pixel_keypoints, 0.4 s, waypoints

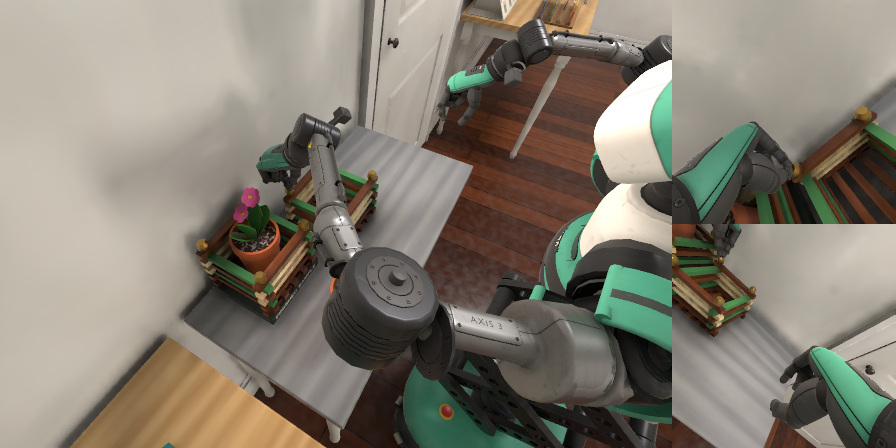R 289 -262 847, 0 61 79, -91 -32 25, 15, tips 15 26 124, 15 68 126, 6 43 74, -10 40 66, -22 39 60. L -109 -90 768, -1 61 80, 80 48 -36, 0, tips 13 -41 124, 17 -51 125, 6 -44 67, -10 -41 60, -21 -40 54. Base. Camera 1514, 0 -61 -79

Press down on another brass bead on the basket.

R629271502619342503608338501t500500500i500500500m500500500r500500499l500500500 L445368482456438481448430485t502493498i502509497m500500501r500500501l500500501 B500500500
